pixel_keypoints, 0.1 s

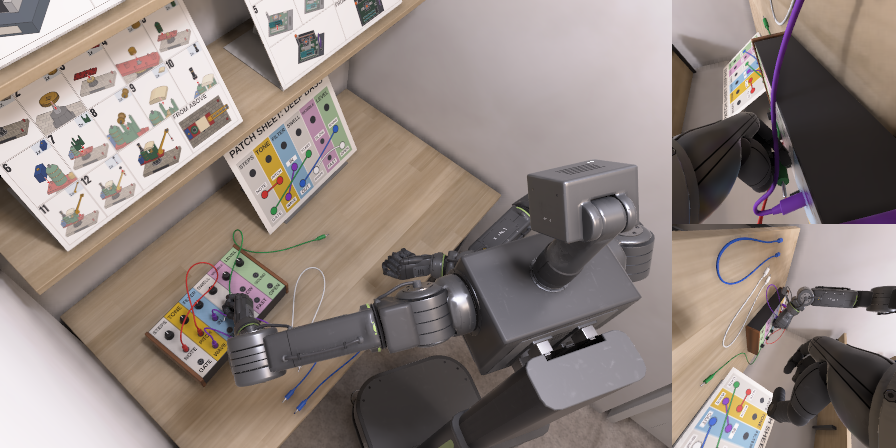R 137 82 1363, -60 -46 65, -78 49 -38, 12, tips 14 22 90, 14 57 92, 6 37 62, -9 33 56, -18 33 50. L -288 210 1398, -83 -6 56, -36 83 -43, 0, tips 4 -44 86, 19 -27 82, 5 -38 53, -8 -36 47, -18 -35 43. Base. Camera 2187, 6 -51 -86

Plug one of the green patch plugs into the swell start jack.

R586584500558541501547553499t500500500i500501500m500500500r500500500l499500499 L424629501387626500392612502t508520506i495473510m500501506r500503507l501502506 B500500500
